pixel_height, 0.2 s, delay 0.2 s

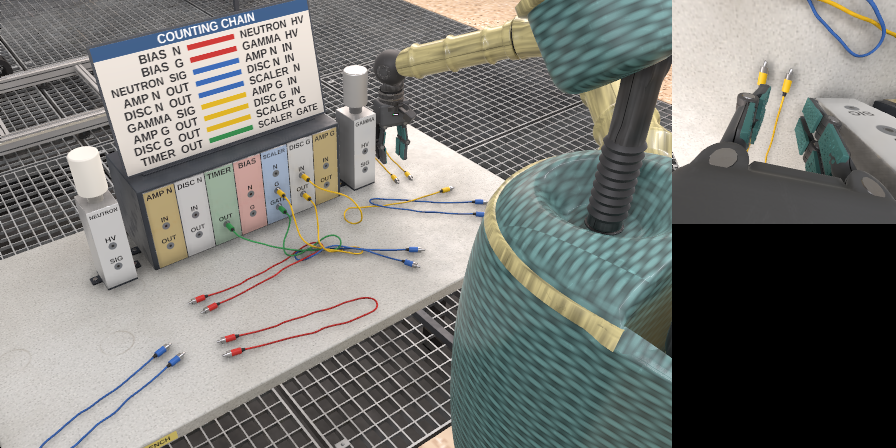R 123 887 1534, 2 100 -7, -94 -1 -33, 45. Camera 961, -2 59 81, 100 3 0

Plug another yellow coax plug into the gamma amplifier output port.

R398149088500551500500
